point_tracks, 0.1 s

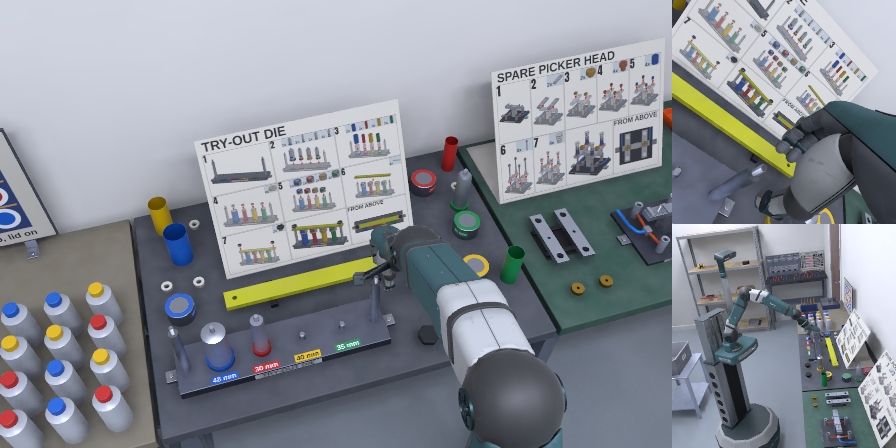R 86 86 1215, 1 63 77, -18 -76 62, 46, tips 15 16 124, 21 78 125, 4 78 125. Base. Camera 1166, -1 -63 -77
0: (385.8, 228.9, 1.122)
1: (386.8, 285.3, 1.195)
2: (378.7, 255.8, 1.236)
3: (0.015, 0.016, 0.124)
4: (0.021, 0.078, 0.125)
5: (0.004, 0.078, 0.125)
base: (0.000, 0.000, 0.000)

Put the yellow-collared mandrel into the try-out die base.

0: (416.5, 217.3, 1.137)
1: (414.1, 274.0, 1.210)
2: (408.3, 244.8, 1.251)
